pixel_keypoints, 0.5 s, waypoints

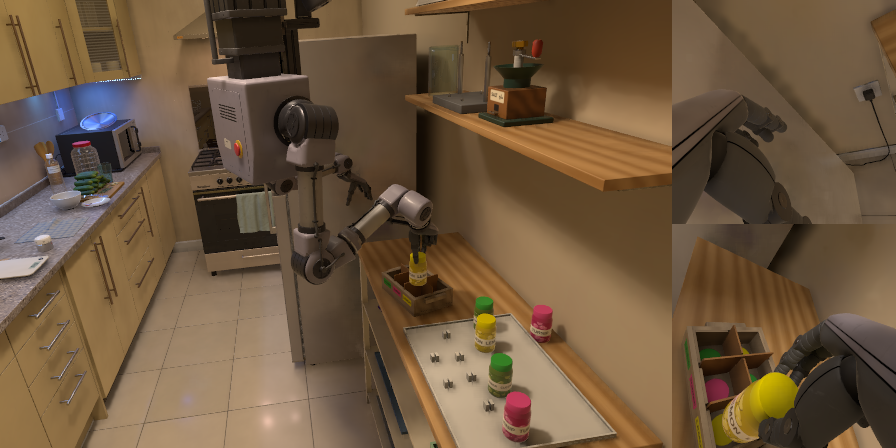R 254 96 1432, 6 92 38, 36 -37 85, 40, tips 15 18 124, 23 74 126, 5 73 125, -12 43 56, -28 40 51. L 102 -106 2062, 6 92 38, -85 25 -47, 96, tips 15 12 123, 26 -105 124, 5 -106 125, -16 -106 122, -40 -102 103. Base. Camera 1699, -6 -92 -38

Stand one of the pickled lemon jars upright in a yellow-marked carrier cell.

R582503506580561512583551503t504539486i498477494m500481493r500500500l500499501 L521424500 B500500500
